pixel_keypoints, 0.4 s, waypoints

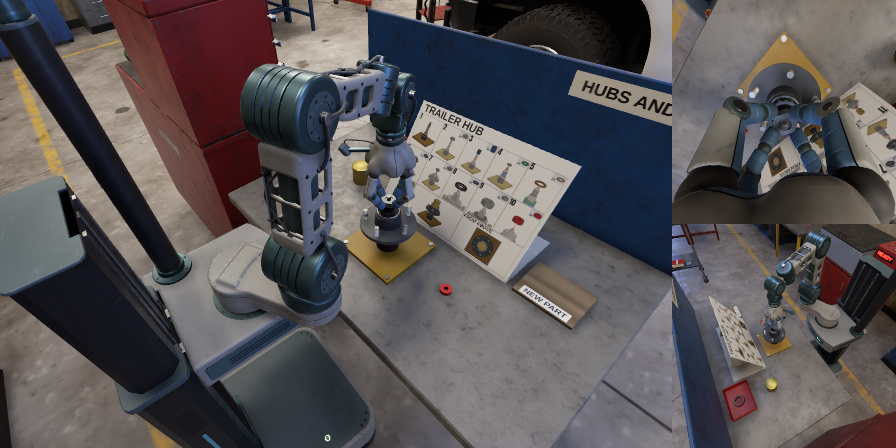R 124 -61 858, 8 71 70, 78 -48 39, 30, tips 0 -24 157, 23 0 157, 0 25 157, -22 0 156. Base. Camera 742, -8 -71 -70

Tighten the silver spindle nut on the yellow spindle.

R553395500544458516559460484t500520490i474500485m500472485r523500487 B500500500
